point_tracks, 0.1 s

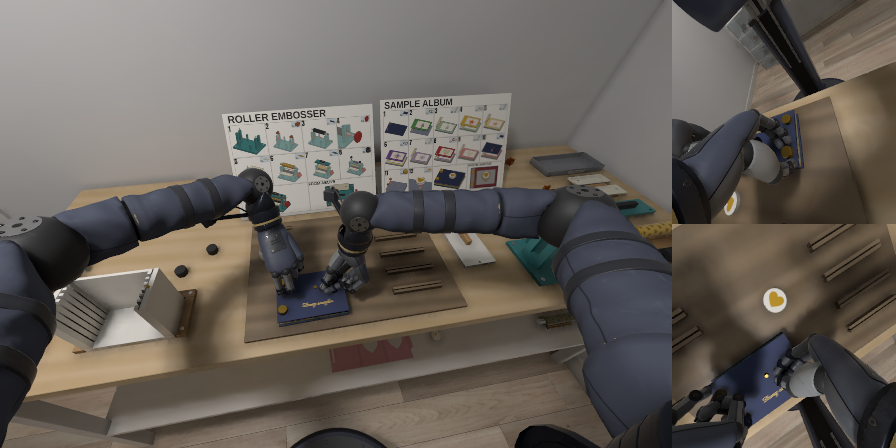R -22 140 599, -63 74 26, 61 26 75, 0, tips 16 42 124, 24 52 125, 5 47 123, -10 41 60, -21 40 55. L -126 131 606, -1 69 72, -50 -63 60, 23, tips 15 -28 124, 23 -66 126, 6 -66 125, -10 -41 64, -22 -39 59. Base. Head -10 46. Camera 575, 0 -70 -72
0: (359.9, 247.4, 0.568)
1: (322.3, 285.0, 0.591)
2: (328.0, 285.8, 0.606)
3: (0.016, 0.042, 0.124)
4: (0.024, 0.052, 0.125)
5: (0.005, 0.047, 0.123)
6: (-0.010, 0.041, 0.060)
7: (-0.021, 0.040, 0.055)
10: (270.9, 247.7, 0.520)
11: (276.0, 273.7, 0.619)
12: (283.1, 288.2, 0.593)
13: (0.015, -0.028, 0.124)
14: (0.023, -0.066, 0.126)
15: (0.006, -0.066, 0.125)
16: (-0.010, -0.041, 0.064)
17: (-0.022, -0.039, 0.059)
base: (0.000, 0.000, 0.000)
head: (-0.175, 0.799)

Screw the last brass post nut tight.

0: (360.0, 248.6, 0.570)
1: (322.4, 286.1, 0.593)
2: (328.1, 286.9, 0.608)
3: (0.016, 0.046, 0.122)
4: (0.023, 0.050, 0.124)
5: (0.006, 0.051, 0.125)
7: (-0.021, 0.040, 0.054)
10: (270.7, 248.2, 0.519)
11: (272.4, 277.0, 0.613)
12: (287.2, 285.9, 0.598)
13: (0.015, -0.027, 0.124)
16: (-0.010, -0.041, 0.065)
17: (-0.021, -0.039, 0.059)
